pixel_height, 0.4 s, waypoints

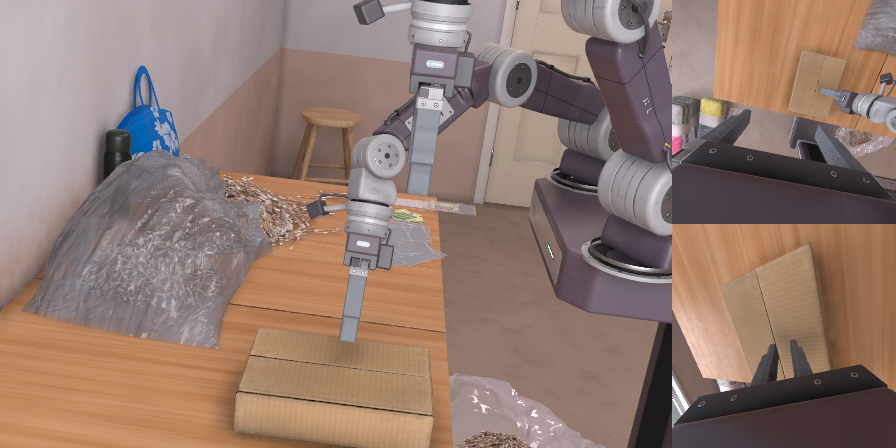R 78 578 1137, -7 92 -39, 7 39 92, 22. L 124 272 965, 0 100 0, 9 0 100, 110. Camera 685, 4 34 94, 99 -10 0

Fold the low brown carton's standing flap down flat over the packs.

R380275187501501499558 L419166414500500500500
